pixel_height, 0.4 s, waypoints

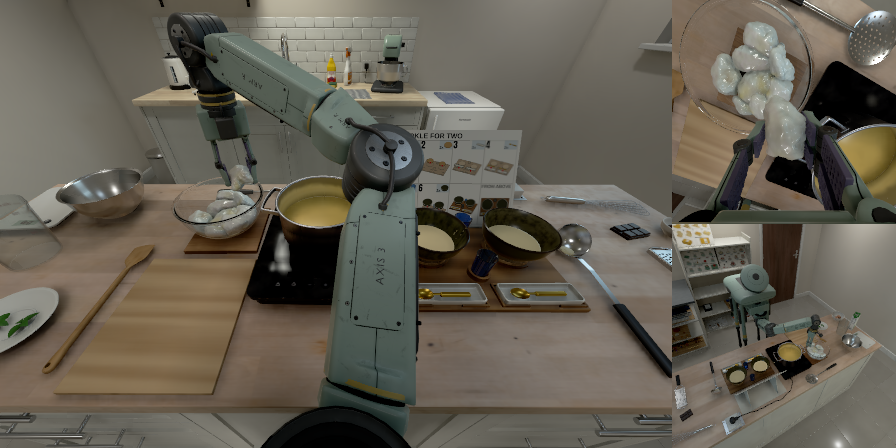R -219 273 497, 0 100 1, 90 0 43, 43. Base. Head 0 40. Camera 458, 0 64 76, 100 0 0

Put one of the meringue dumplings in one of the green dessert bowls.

R281174195499502499499 B500500500
